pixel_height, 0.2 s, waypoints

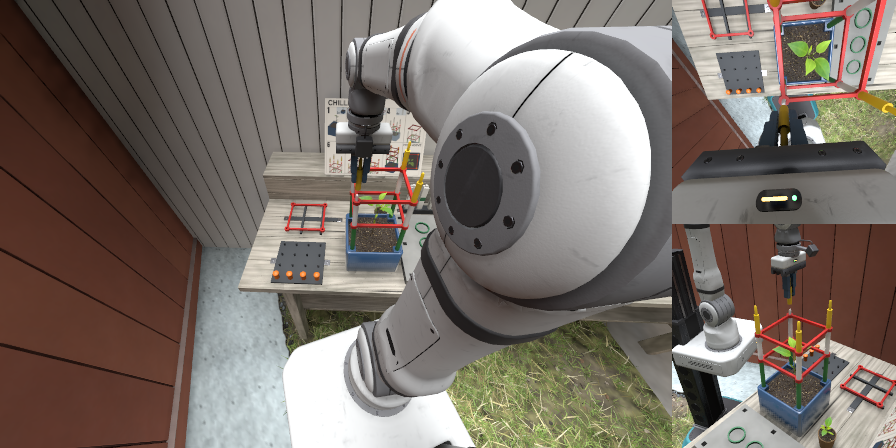R 56 323 444, 0 100 -1, 100 0 -1, 14. Base. Head -18 48. Camera 735, 0 74 67, 100 0 0

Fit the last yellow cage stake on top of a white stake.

R357185383500500500486 B500500500 E505501
